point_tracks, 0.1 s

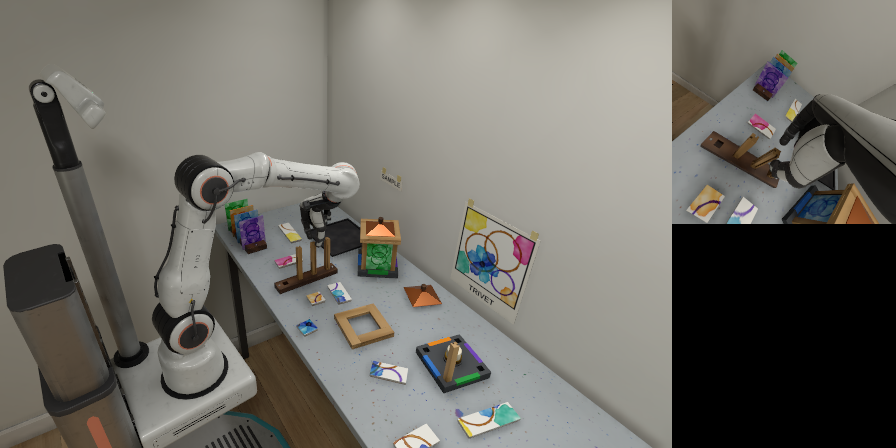R -75 47 1370, -1 86 50, -54 -43 72, 18, tips 21 39 176, 22 94 178, 9 61 105, -14 57 93, -30 56 84. Base. Camera 903, 2 -86 -51
0: (312.3, 205.4, 1.309)
1: (315.7, 239.5, 1.356)
2: (310.1, 234.5, 1.383)
3: (0.021, 0.039, 0.176)
4: (0.022, 0.094, 0.178)
5: (0.009, 0.061, 0.105)
6: (-0.014, 0.057, 0.093)
7: (-0.030, 0.056, 0.084)
base: (0.000, 0.000, 0.000)

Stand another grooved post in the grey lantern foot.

0: (312.5, 209.3, 1.317)
1: (315.4, 242.8, 1.365)
2: (310.5, 238.4, 1.389)
3: (0.021, 0.042, 0.176)
4: (0.022, 0.089, 0.178)
5: (0.009, 0.062, 0.106)
